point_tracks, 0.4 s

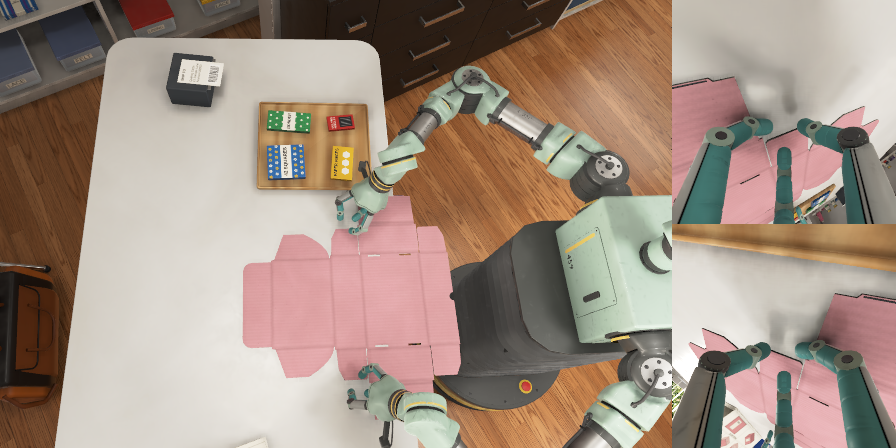R 37 -8 1313, -43 58 69, 87 47 15, 34, tips 0 -26 146, 22 10 146, -22 13 147. L 60 377 1168, -46 6 88, -82 33 -46, 34, tips 0 26 147, 21 -11 146, -22 -12 147. Base. Camera 2100, 8 -36 -93
0: (371.8, 191.0, 1.231)
1: (340.3, 215.2, 1.309)
2: (358.5, 225.0, 1.317)
3: (0.000, -0.026, 0.146)
4: (0.022, 0.010, 0.146)
5: (-0.022, 0.013, 0.147)
10: (390.2, 399.1, 1.062)
11: (351.6, 392.1, 1.156)
12: (370.3, 380.9, 1.180)
13: (0.000, 0.026, 0.147)
14: (0.021, -0.011, 0.146)
15: (-0.022, -0.012, 0.147)
base: (0.000, 0.000, 0.000)

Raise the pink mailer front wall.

0: (370.6, 188.5, 1.218)
1: (337.0, 212.0, 1.296)
2: (360.0, 224.3, 1.306)
4: (0.038, 0.023, 0.151)
10: (388.6, 399.0, 1.047)
11: (347.8, 392.9, 1.139)
12: (371.1, 379.2, 1.169)
14: (0.035, -0.021, 0.150)
15: (-0.023, -0.012, 0.147)
